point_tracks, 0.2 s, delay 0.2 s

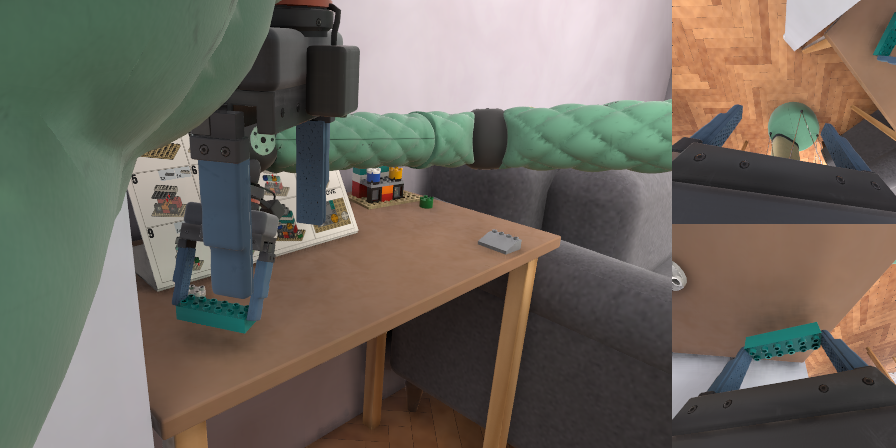R -150 100 664, -16 98 -7, 95 13 -28, 94. L -36 7 331, -2 94 34, 30 -32 90, 110. Base. Camera 1113, 3 -94 -34
0: (232.4, 208.4, 0.673)
1: (176.3, 294.6, 0.680)
2: (257.4, 310.5, 0.648)
10: (274.1, 29.3, 0.290)
11: (312.4, 204.1, 0.389)
12: (227.0, 275.9, 0.272)
base: (0.000, 0.000, 0.000)

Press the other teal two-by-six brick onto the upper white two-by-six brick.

0: (301.6, 180.6, 0.758)
1: (252.1, 251.6, 0.787)
2: (305.5, 271.1, 0.727)
10: (275.1, 28.5, 0.291)
11: (313.0, 203.2, 0.390)
12: (228.2, 274.2, 0.273)
